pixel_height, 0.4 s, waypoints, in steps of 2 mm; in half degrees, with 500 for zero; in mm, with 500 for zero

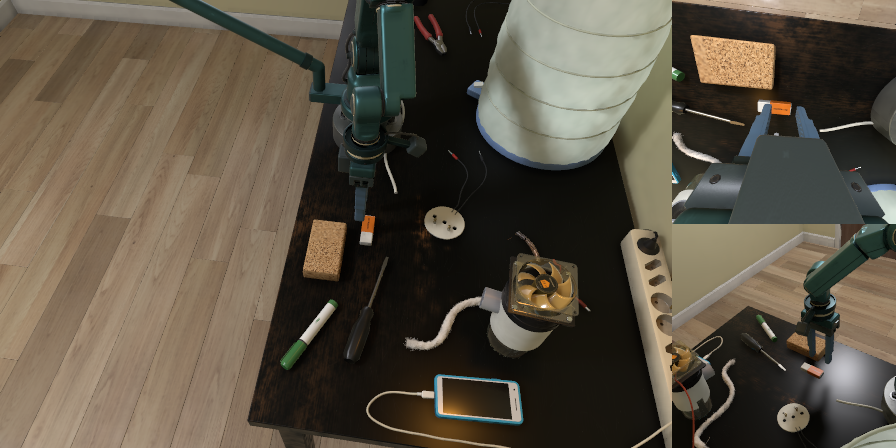R 41 709 552, 0 100 -1, 14 1 99, 36. Camera 1519, -1 81 58, 100 1 0

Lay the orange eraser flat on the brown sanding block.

R365210403500501500534
